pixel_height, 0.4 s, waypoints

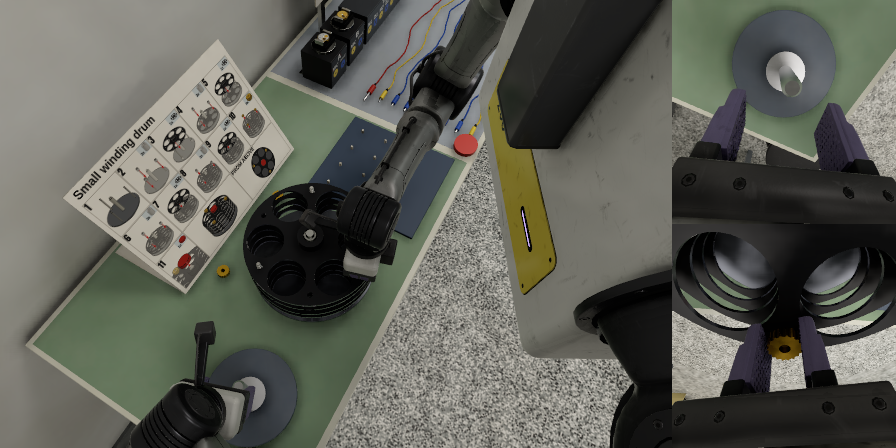R 43 730 301, 0 100 0, 24 0 97, 28. L -173 716 83, 6 95 31, 98 0 -18, 62. Base. Camera 880, -1 89 46, 100 1 0

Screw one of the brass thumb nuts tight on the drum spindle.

R354258150499500500499 L225396164499500500500 B500500500
